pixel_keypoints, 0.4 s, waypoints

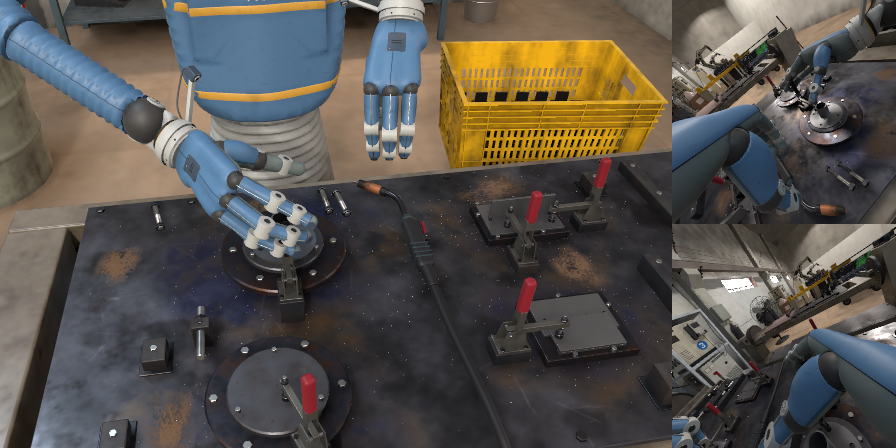R -67 -52 1077, 91 26 33, 12 59 -80, 154, tips 26 -17 196, 37 167 198, 7 167 200, -23 172 193. L 93 -183 1240, 2 78 62, 13 -62 77, 90, tips 27 -17 199, 37 -132 200, 7 -133 200, -22 -133 194. Camera 849, 0 -77 -64

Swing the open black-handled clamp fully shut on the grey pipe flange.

R399426495462419491465501496t500500500i500500500m501485502r504462505 L546282500546343502541386498t500500500i500500500m500500500r500500500
